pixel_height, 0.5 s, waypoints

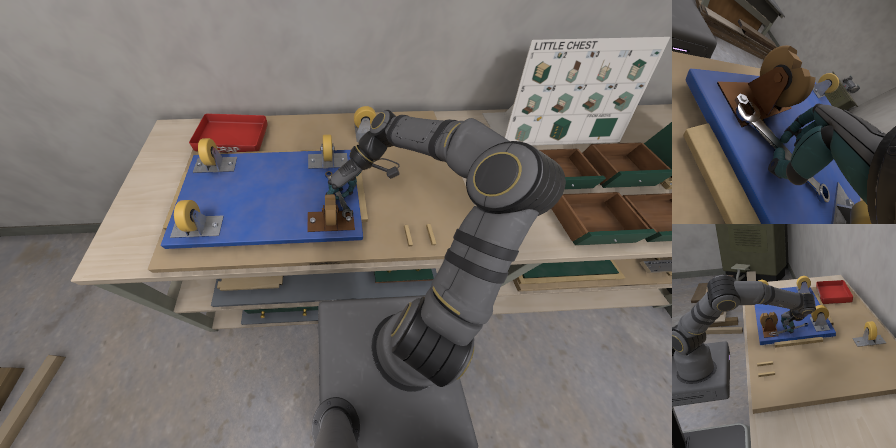R 9 540 426, -10 99 -4, -91 -11 -41, 4, tips 14 26 90, 15 48 91, 6 38 52. Base. Camera 591, 0 84 54, 100 0 0

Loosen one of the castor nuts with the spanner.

R338196051499503500496t500505498i500497499m500500500 B501501500
